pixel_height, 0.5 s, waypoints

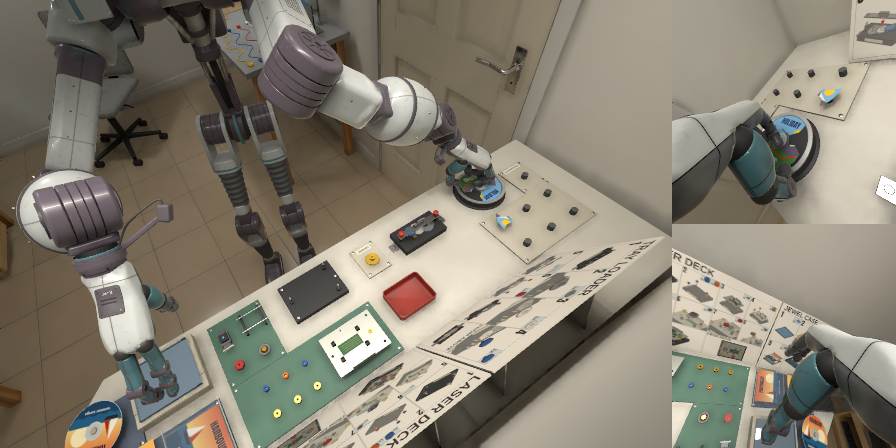R -339 557 198, 0 100 0, 22 0 -98, 119, tips 21 -14 152, 30 130 154, 6 130 155. L 308 822 742, -1 100 1, -100 -1 3, 17, tips 24 -31 133, 26 -82 136, 8 -54 84. Base. Camera 849, -8 79 60, 99 11 0

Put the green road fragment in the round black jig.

R167343292 L466185024500499497497t500499499i500503499m500500500 B500500500
